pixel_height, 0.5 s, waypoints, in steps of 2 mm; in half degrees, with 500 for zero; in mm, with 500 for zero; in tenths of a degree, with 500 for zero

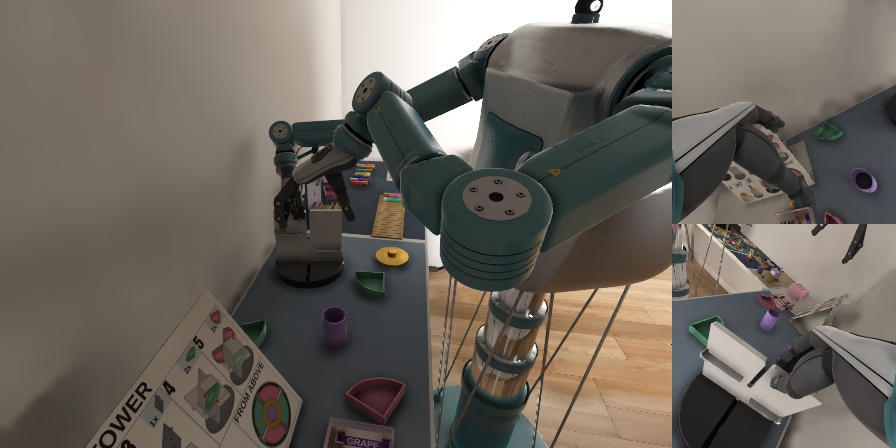R -111 484 909, 13 99 -3, 2 -3 -100, 4, tips 15 36 124, 24 55 125, 7 55 126. L -39 313 575, 0 100 0, 100 0 8, 96, tips 15 12 123, 23 -106 124, 6 -106 125. Base. Camera 1465, -1 49 87, 100 2 0

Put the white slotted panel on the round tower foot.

R299213490500500500514t501493500i500508500m501509500 L316216576m500500500
